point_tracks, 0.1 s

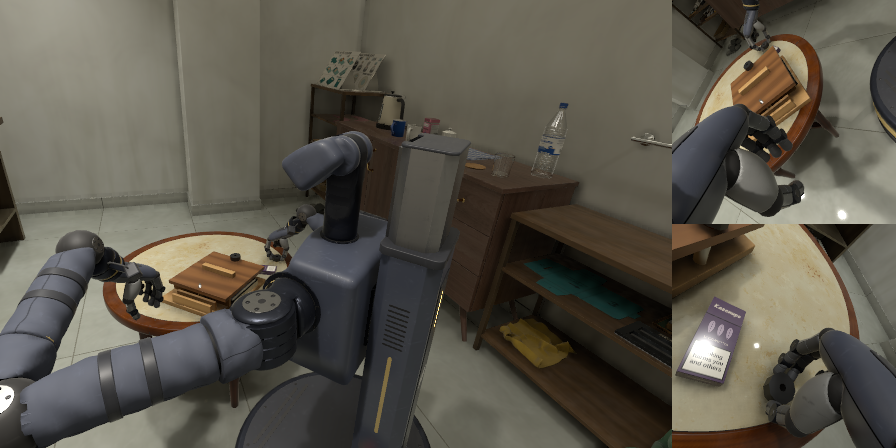R -229 128 1432, -9 91 40, -96 -18 21, 28, tips 15 26 124, 24 68 125, 6 69 125, -10 41 60, -21 40 54. L -434 191 839, -9 91 41, -36 35 -87, 36, tips 15 -21 124, 21 -72 126, 4 -72 126, -12 -73 122, -28 -75 109. Base. Camera 1199, 9 -91 -41
0: (276.8, 228.1, 1.384)
1: (281.8, 257.1, 1.427)
2: (270.5, 254.7, 1.437)
3: (0.015, 0.026, 0.124)
4: (0.024, 0.068, 0.125)
5: (0.006, 0.069, 0.125)
6: (-0.010, 0.041, 0.060)
7: (-0.021, 0.040, 0.054)
10: (138.1, 261.2, 0.790)
11: (134.7, 313.7, 0.814)
12: (154.4, 300.2, 0.863)
13: (0.015, -0.021, 0.124)
14: (0.021, -0.072, 0.126)
15: (0.004, -0.072, 0.126)
16: (-0.012, -0.073, 0.122)
17: (-0.028, -0.075, 0.109)
base: (0.000, 0.000, 0.000)

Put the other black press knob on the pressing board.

0: (276.7, 221.9, 1.373)
1: (279.9, 251.1, 1.418)
2: (272.0, 249.4, 1.425)
3: (0.017, 0.043, 0.119)
4: (0.023, 0.059, 0.123)
5: (0.006, 0.060, 0.122)
6: (-0.010, 0.041, 0.058)
7: (-0.021, 0.041, 0.052)
10: (138.1, 261.1, 0.790)
11: (134.6, 313.6, 0.814)
12: (154.5, 300.1, 0.863)
14: (0.021, -0.073, 0.126)
16: (-0.012, -0.072, 0.122)
